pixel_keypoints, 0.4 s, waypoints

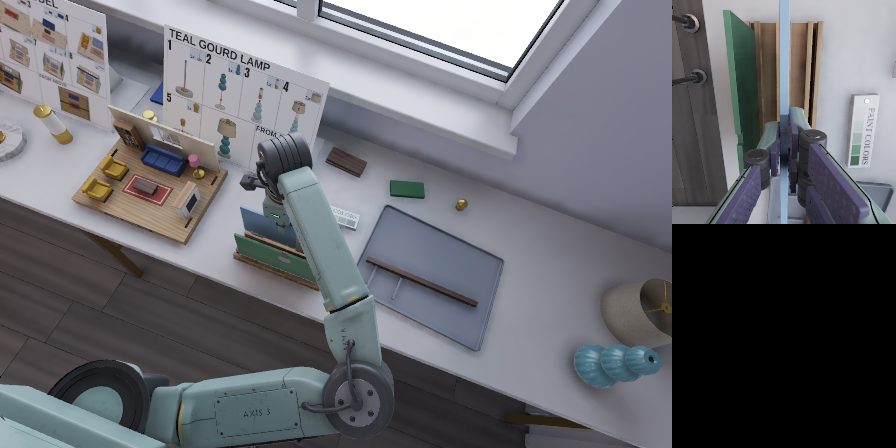R -111 0 806, -13 42 90, 34 -83 44, 5. Base. Camera 911, 12 -43 -90

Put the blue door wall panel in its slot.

R424411411426468424429457422 B500500500
